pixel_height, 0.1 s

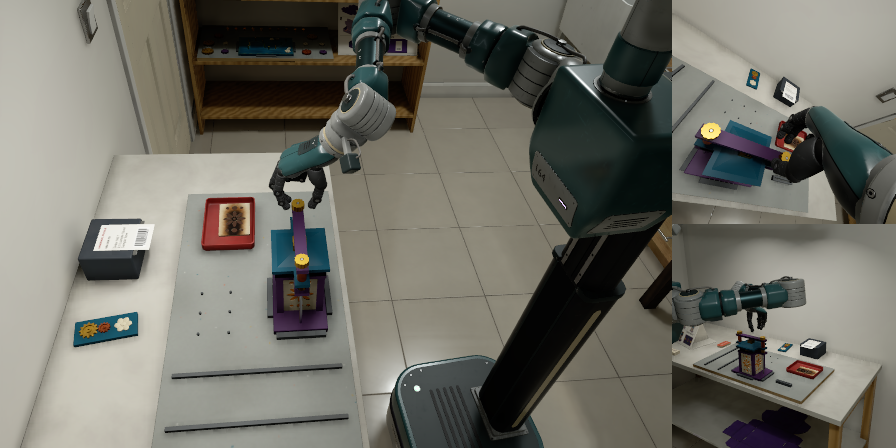R -28 647 690, 0 100 0, -100 0 7, 31, tips 14 24 124, 24 69 125, 6 69 125, -10 40 66, -22 39 60. Base. Camera 916, 4 71 70, 100 -6 0

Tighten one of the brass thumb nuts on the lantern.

R298204270500465500499t500500500i500500500m500499500r500500499l500500500
